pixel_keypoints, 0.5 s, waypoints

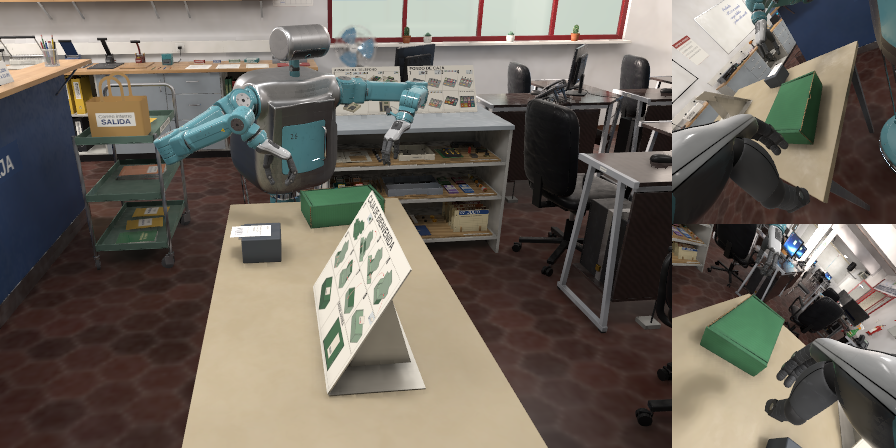R -175 -135 1719, 0 92 39, 100 -3 6, 30, tips 15 24 124, 21 69 125, 4 69 125. L 201 -239 2012, -2 91 41, 51 -34 79, 63, tips 15 -8 124, 21 -86 126, 4 -86 125. Base. Camera 715, 0 -92 -39

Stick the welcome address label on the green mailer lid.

R382402442396462437413447430t500499500i500500500m500500500 L556353500557397498550404502t500500500i501500500m500501500 B500500500
